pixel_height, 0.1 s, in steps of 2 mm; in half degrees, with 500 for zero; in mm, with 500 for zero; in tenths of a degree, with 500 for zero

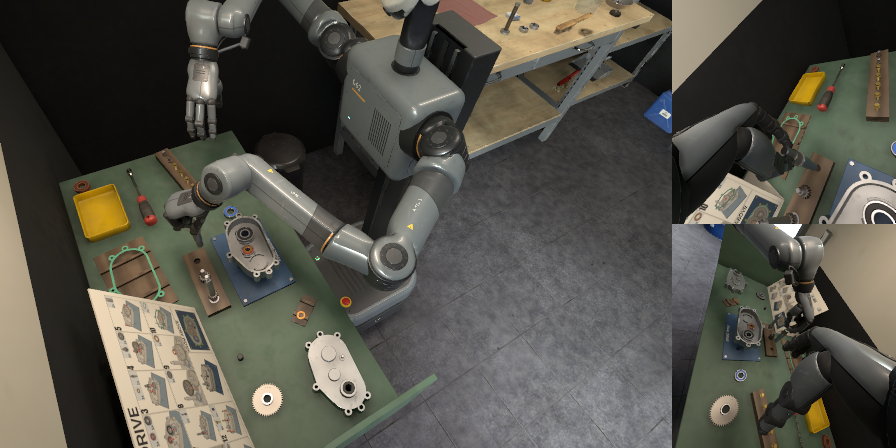R -233 700 783, -1 100 0, -6 0 -100, 96, tips 17 -13 122, 29 106 123, 6 107 125, -18 107 121. L -254 798 533, 0 100 0, 100 0 -4, 1, tips 16 -34 123, 25 -59 124, 6 -44 64, -13 -42 57. Base. Camera 1807, 8 82 57, 99 -10 0

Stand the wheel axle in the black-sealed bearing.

R213117553500500500500t500500500i500500500m500500500r500500500 L201212519501498499499t503486495i499513495m500500501r500500500 B500500500
